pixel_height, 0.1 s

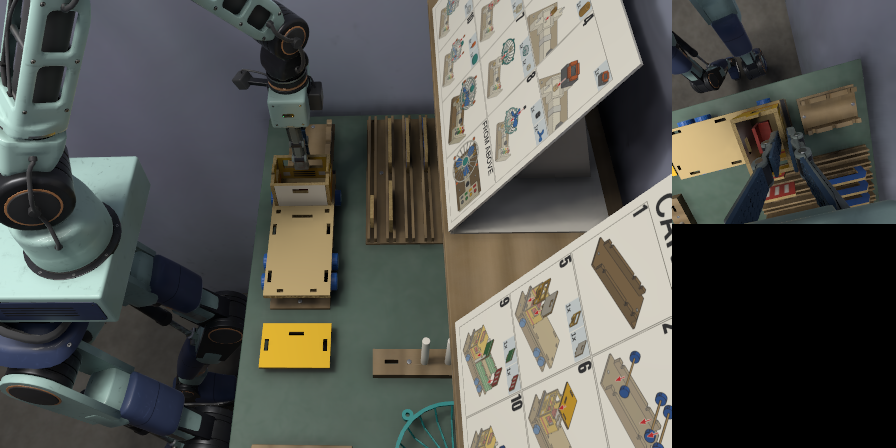R -127 919 794, 0 100 0, 4 0 100, 13. Base. Camera 1024, -6 82 57, 100 7 0

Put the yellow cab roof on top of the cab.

R300152113500500500507 B500500500
